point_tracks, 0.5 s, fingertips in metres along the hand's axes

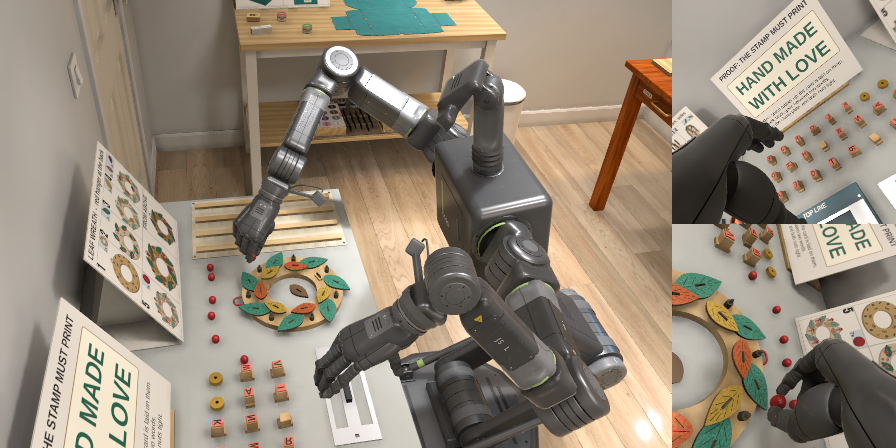R -190 69 1519, -23 72 65, -45 52 -73, 4, tips 15 34 125, 16 62 126, 7 44 70, -10 41 62, -21 40 56. L 37 225 991, -6 78 62, 98 -6 17, 96, tips 15 12 123, 21 -106 124, 4 -106 125, -13 -107 122, -28 -104 102. Base. Camera 1898, 3 -78 -62
0: (261.1, 215.3, 1.440)
1: (255.5, 250.4, 1.527)
2: (249.9, 256.0, 1.510)
3 thumb: (0.015, 0.034, 0.125)
4 index: (0.016, 0.062, 0.126)
5 middle: (0.007, 0.044, 0.070)
6 ring: (-0.010, 0.041, 0.062)
7 little: (-0.021, 0.040, 0.056)
10: (366.6, 317.1, 0.917)
11: (396.8, 368.8, 1.001)
12: (321.5, 376.6, 0.981)
13 thumb: (0.015, 0.012, 0.123)
14 index: (0.021, -0.106, 0.124)
15 middle: (0.004, -0.106, 0.125)
16 ring: (-0.013, -0.107, 0.122)
17 little: (-0.028, -0.104, 0.102)
base: (0.000, 0.000, 0.000)

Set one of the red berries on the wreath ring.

0: (302.0, 206.9, 1.485)
1: (294.2, 241.7, 1.571)
2: (290.0, 246.3, 1.557)
3 thumb: (0.016, 0.039, 0.124)
4 index: (0.016, 0.057, 0.125)
5 middle: (0.007, 0.044, 0.069)
10: (366.5, 317.3, 0.917)
11: (396.7, 368.9, 1.001)
12: (321.4, 376.8, 0.981)
